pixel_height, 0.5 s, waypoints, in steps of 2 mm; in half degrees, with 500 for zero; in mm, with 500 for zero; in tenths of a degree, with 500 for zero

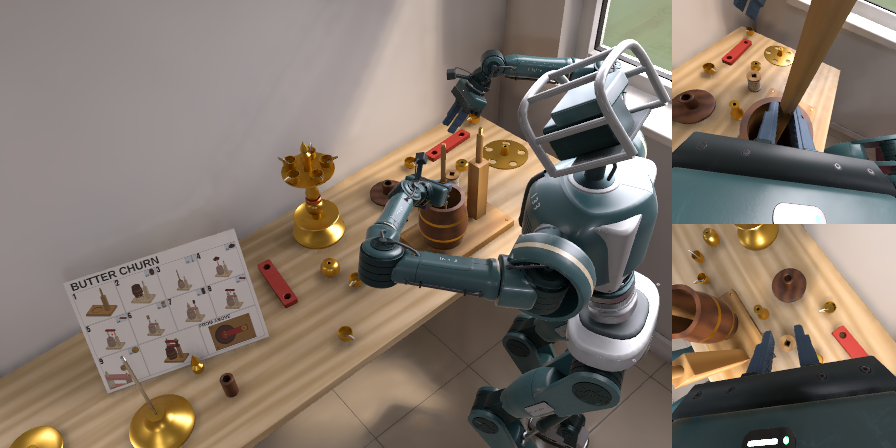R 199 1129 1526, -56 82 -14, -25 -1 97, 29. L 153 1147 1290, 52 50 69, 80 0 -60, 17. Base. Camera 2141, -8 70 71, 99 11 0

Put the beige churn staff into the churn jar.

R449124506500500500535 L442185497501500501519 B500500500
